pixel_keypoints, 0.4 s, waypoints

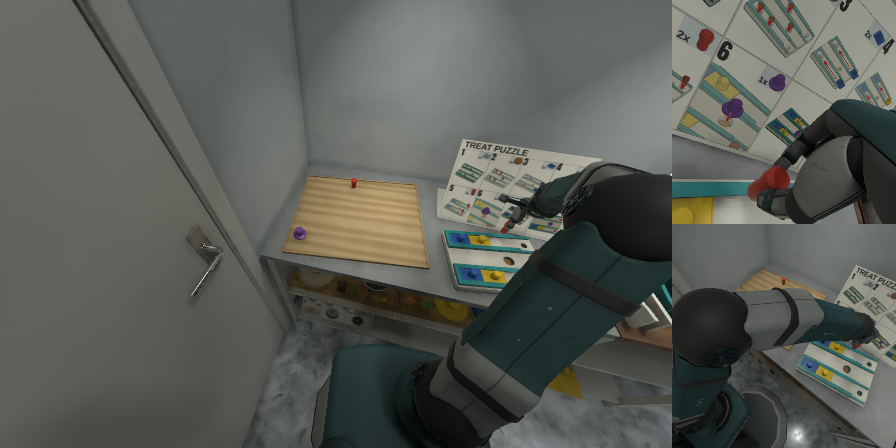R 576 -1 740, 0 65 76, 67 -57 48, 10, tips 15 29 125, 15 65 126, 7 45 65. Base. Camera 678, 0 -65 -76

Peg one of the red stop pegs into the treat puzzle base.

R725473496696514501698509493t501509498i501492498m500500500 B500500500
